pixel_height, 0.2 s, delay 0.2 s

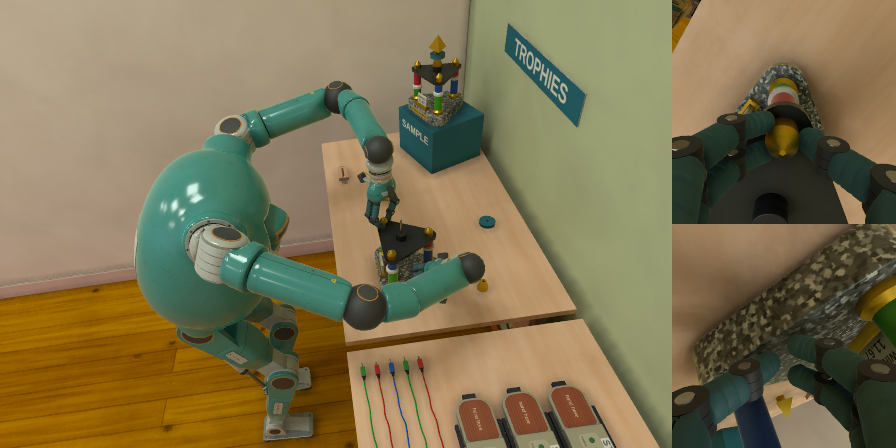R 126 996 879, -39 70 60, -92 -36 -17, 4, tips 0 -11 145, 12 10 147, -12 10 147. L 34 880 988, 1 100 0, 76 0 65, 15, tips 0 18 145, 12 -14 147, -12 -15 146. Base. Camera 1056, -8 66 74, 99 11 0

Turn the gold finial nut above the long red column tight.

R420273057499500500505t500494502i500500500m500500500 L383219175500595500485t500486495i500511496m500511496 B500500500
